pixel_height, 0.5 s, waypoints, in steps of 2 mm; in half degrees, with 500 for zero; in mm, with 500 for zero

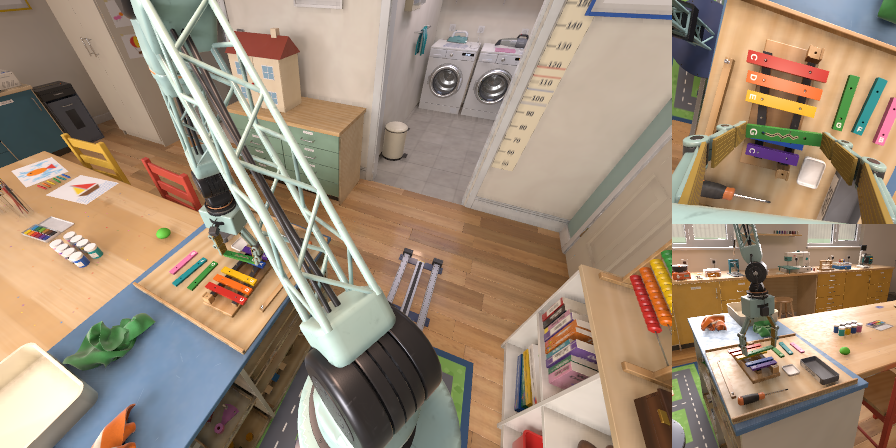R -360 783 648, -1 100 0, -95 -1 30, 138. Camera 1648, 0 69 72, 100 0 0

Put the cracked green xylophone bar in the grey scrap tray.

R232234433499433499484
